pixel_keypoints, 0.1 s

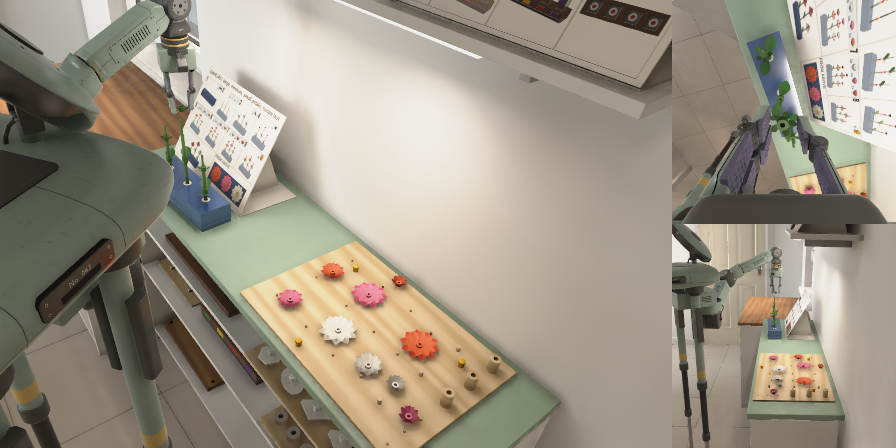R -390 -306 1358, -7 79 61, 92 -18 35, 32. Base. Camera 878, 7 -80 -59

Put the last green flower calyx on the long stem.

R341250501337321502355318500 B500500500
